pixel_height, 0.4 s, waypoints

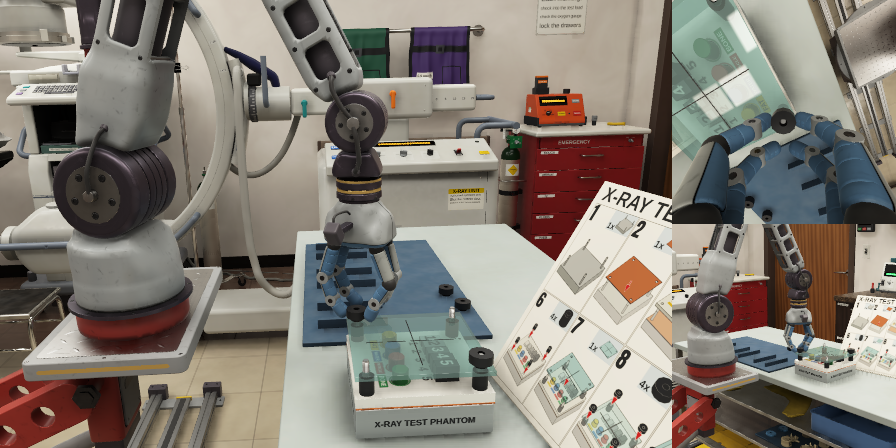R 27 306 701, 0 100 0, -91 1 41, 22, tips 19 -19 147, 18 19 147, -18 13 145, -18 -12 146. Base. Camera 405, -1 26 97, 100 3 0

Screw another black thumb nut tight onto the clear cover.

R367306099500592500483t500514495i500481493m500487494r500513494 B500500500
